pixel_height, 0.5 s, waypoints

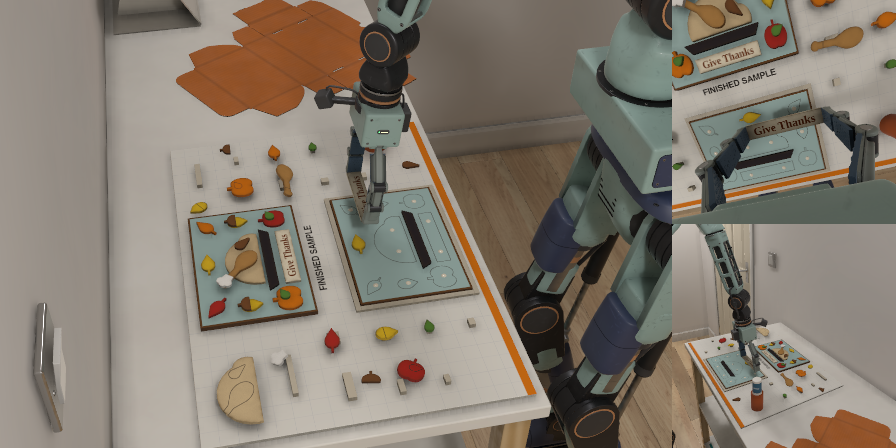R 37 950 1156, -13 99 -2, -19 0 98, 119. Base. Camera 1018, 0 66 75, 100 1 0

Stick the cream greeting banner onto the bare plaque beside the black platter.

R430211063500500498492 B500500500
